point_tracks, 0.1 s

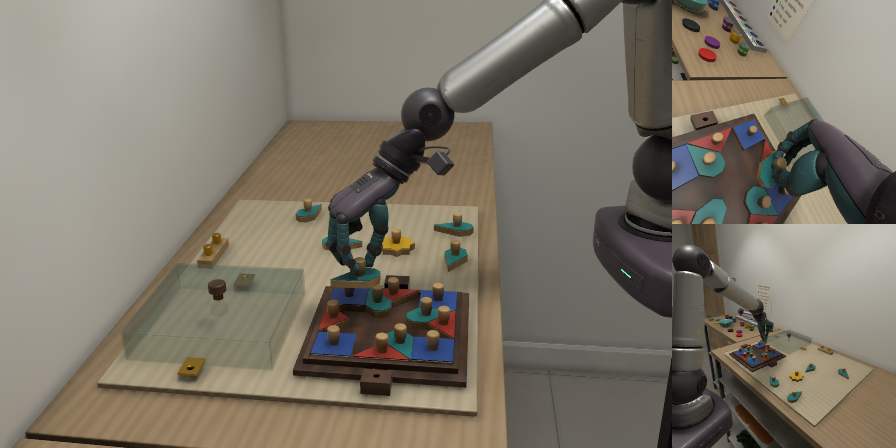R 34 55 1119, 2 91 40, -94 15 -30, 9, tips 15 33 124, 24 58 125, 6 56 125, -10 43 56, -22 42 50. Base. Camera 626, -4 -92 -40
0: (357.3, 184.3, 1.070)
1: (367.4, 258.1, 1.123)
2: (348.9, 261.5, 1.114)
3: (0.015, 0.033, 0.124)
4: (0.024, 0.058, 0.125)
5: (0.006, 0.056, 0.125)
6: (-0.010, 0.043, 0.056)
7: (-0.022, 0.042, 0.050)
base: (0.000, 0.000, 0.000)

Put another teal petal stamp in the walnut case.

0: (348.7, 216.4, 1.054)
1: (355.9, 290.1, 1.106)
2: (343.3, 292.7, 1.100)
3: (0.016, 0.043, 0.121)
4: (0.023, 0.052, 0.123)
5: (0.006, 0.051, 0.123)
6: (-0.010, 0.044, 0.055)
7: (-0.021, 0.041, 0.051)
